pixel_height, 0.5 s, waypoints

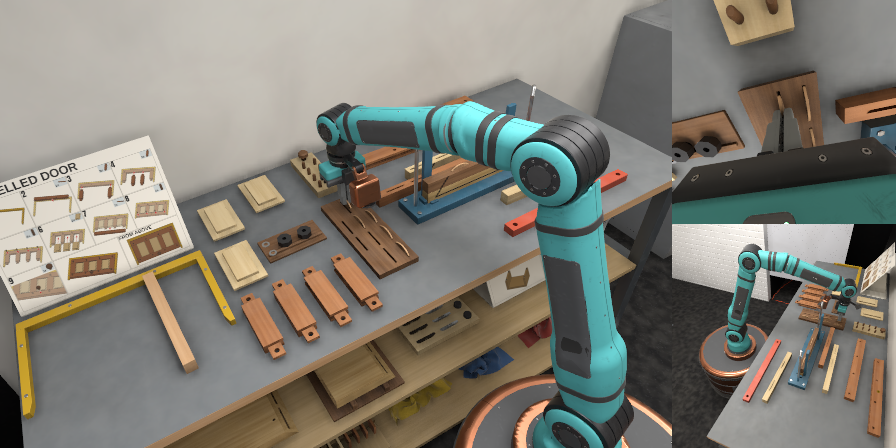R -46 869 1089, 0 100 0, 88 0 47, 3. Base. Camera 915, -5 66 75, 100 8 0

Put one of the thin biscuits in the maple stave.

R363176087500541500497
